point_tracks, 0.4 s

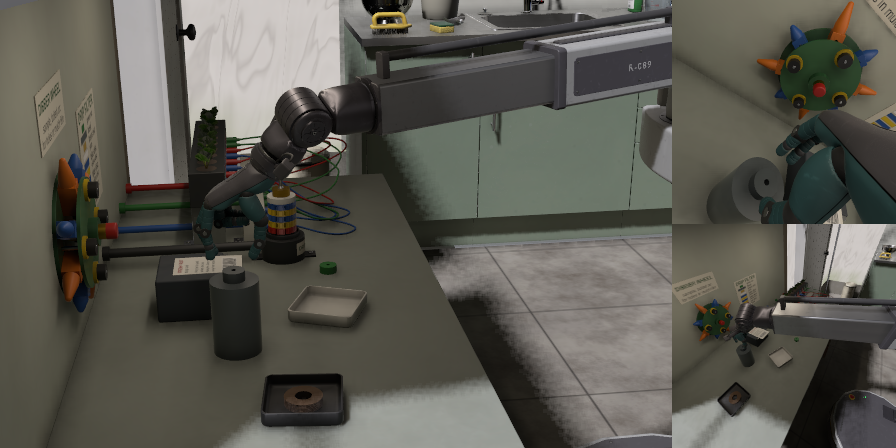R -155 39 1460, 2 94 33, -99 -2 12, 48, tips 15 16 122, 24 79 123, 6 79 123, -8 31 78, -18 32 70. Camera 1486, -2 -94 -33
0: (226.8, 172.1, 1.420)
1: (253.6, 249.8, 1.456)
2: (209.0, 248.6, 1.464)
3: (0.015, 0.016, 0.122)
4: (0.024, 0.079, 0.123)
5: (0.006, 0.079, 0.123)
6: (-0.008, 0.031, 0.078)
7: (-0.018, 0.032, 0.070)

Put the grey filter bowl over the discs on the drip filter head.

0: (227.2, 179.3, 1.425)
1: (253.8, 256.7, 1.460)
2: (209.6, 255.5, 1.469)
6: (-0.008, 0.031, 0.077)
